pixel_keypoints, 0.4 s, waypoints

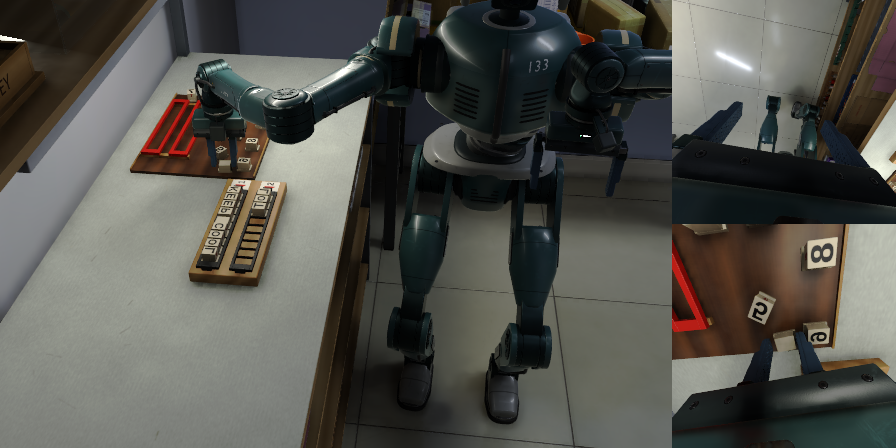R -252 -143 1700, 0 79 61, 100 0 0, 34. L 387 -66 1241, 1 79 62, -98 -11 15, 110. Base. Camera 1790, -1 -79 -62

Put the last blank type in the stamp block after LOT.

R383335501381405501395405501 L747344500 B500500500
